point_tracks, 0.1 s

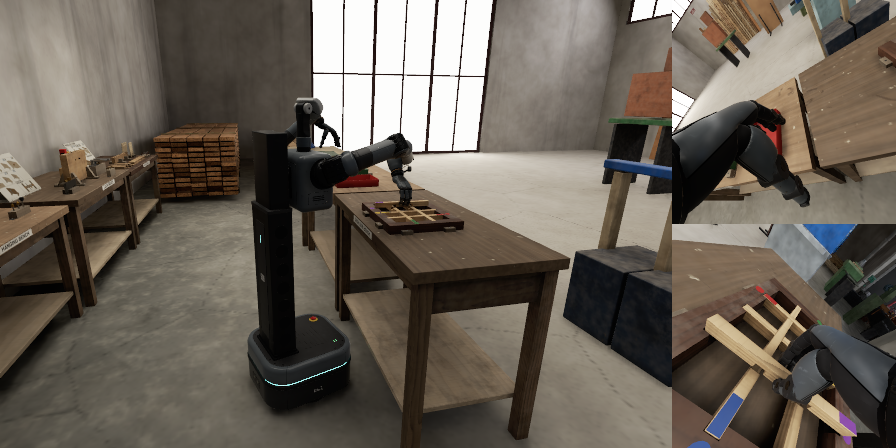R 346 -109 1978, -1 96 28, 30 27 -91, 13, tips 17 31 123, 25 60 125, 6 60 124, -14 59 121. L -36 -458 2286, 0 96 30, -86 15 -48, 96, tips 17 13 122, 29 -106 123, 6 -107 125, -18 -107 121. Base. Camera 542, 0 -96 -30
0: (404.9, 177.9, 1.944)
1: (402.1, 200.7, 1.993)
2: (405.1, 202.2, 1.963)
3: (0.017, 0.031, 0.123)
4: (0.025, 0.060, 0.125)
5: (0.006, 0.060, 0.124)
6: (-0.014, 0.059, 0.121)
10: (328.9, 123.2, 2.250)
11: (320.1, 144.9, 2.258)
12: (337.4, 144.0, 2.314)
13: (0.017, 0.013, 0.122)
14: (0.029, -0.106, 0.123)
15: (0.006, -0.107, 0.125)
16: (-0.018, -0.107, 0.121)
base: (0.000, 0.000, 0.000)

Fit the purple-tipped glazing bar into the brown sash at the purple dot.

0: (405.3, 178.4, 1.944)
1: (403.0, 201.5, 1.987)
2: (404.8, 202.4, 1.969)
3: (0.019, 0.049, 0.117)
4: (0.024, 0.049, 0.121)
5: (0.006, 0.056, 0.123)
6: (-0.014, 0.056, 0.120)
10: (328.9, 123.2, 2.250)
11: (320.1, 144.9, 2.258)
12: (337.4, 143.9, 2.314)
